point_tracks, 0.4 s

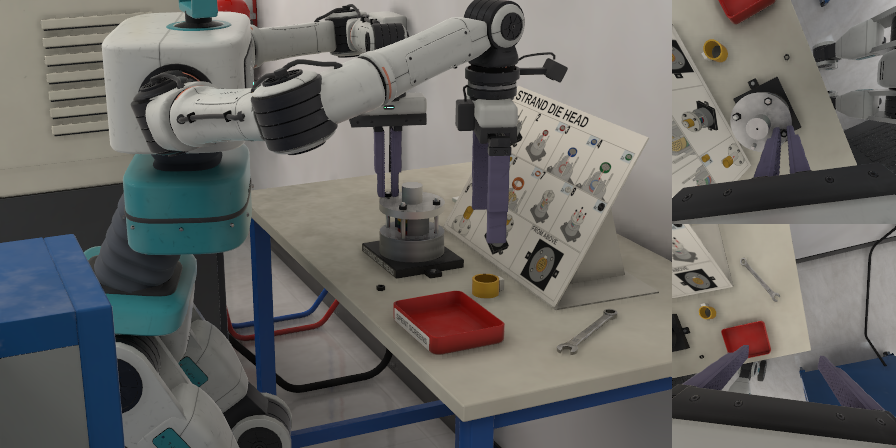R 205 -10 1504, 2 95 32, 2 32 -95, 128. L 91 -61 1964, 2 95 33, -100 4 -6, 12. Base. Camera 706, -2 -95 -32
0: (489.8, 128.5, 1.465)
1: (479.6, 198.7, 1.574)
2: (496.0, 233.8, 1.434)
10: (386.5, 121.2, 1.925)
11: (377.7, 188.3, 1.963)
12: (396.0, 187.6, 1.965)
base: (0.000, 0.000, 0.000)

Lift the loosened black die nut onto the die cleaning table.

0: (489.8, 128.4, 1.465)
1: (479.7, 198.6, 1.574)
2: (496.0, 233.7, 1.434)
10: (386.6, 121.2, 1.925)
11: (384.1, 189.4, 1.956)
12: (389.6, 186.4, 1.972)
